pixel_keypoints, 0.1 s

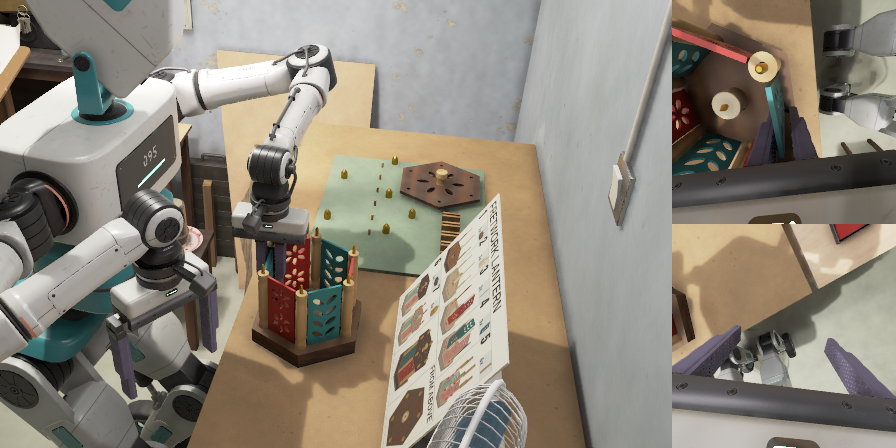R -242 206 1103, -4 83 56, -71 37 -59, 128. L -120 116 1396, -4 83 56, -99 -12 10, 17. Base. Camera 948, 4 -83 -56

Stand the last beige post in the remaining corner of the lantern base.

R328614500 L435512500422589500448594500 B500500500
